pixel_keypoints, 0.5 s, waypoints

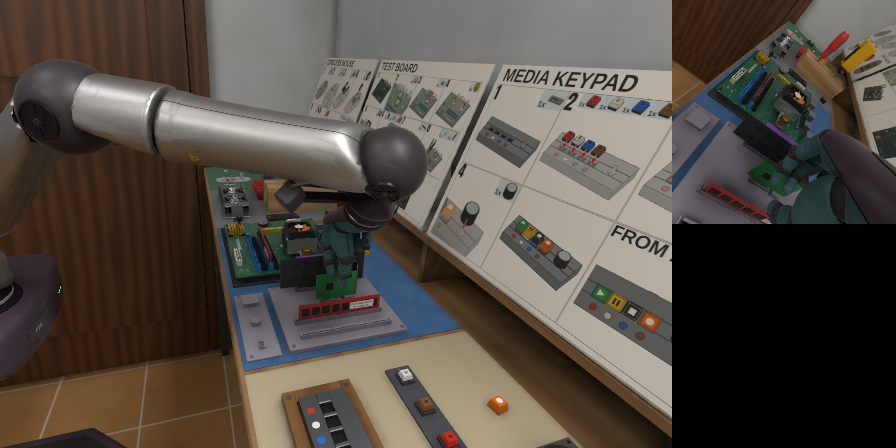R 5 75 590, -3 89 45, -27 -44 86, 12, tips 15 33 124, 24 60 125, 6 61 125, -10 40 66, -21 39 59. Base. Camera 372, 6 -92 -38

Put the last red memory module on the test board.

R513480502510598497502577502t500500500i500499500m500501500r500500500l501500500 B500500500
